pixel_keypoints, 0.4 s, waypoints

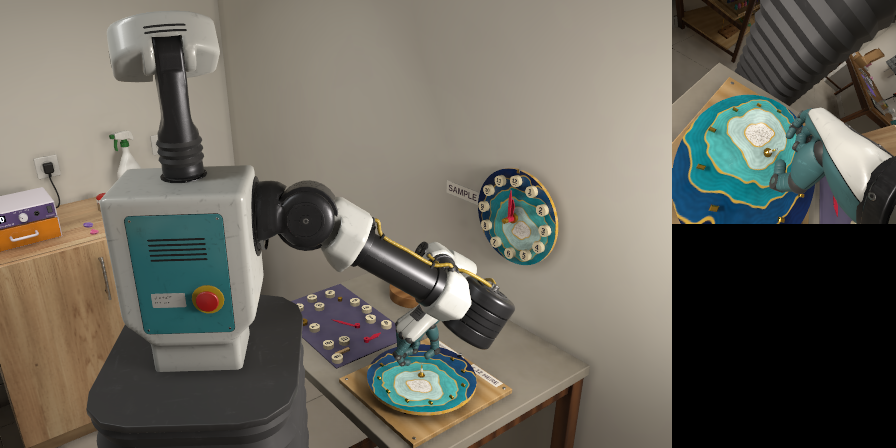R 179 306 1414, 3 91 41, -90 21 -39, 22, tips 17 21 107, 17 72 107, 6 44 73, -10 40 64, -21 39 58. Base. Camera 1729, -4 -91 -41

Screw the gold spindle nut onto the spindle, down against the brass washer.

R531601568537665563523669569t500500500i500500500m500500501r500500502l500500501 B500500500
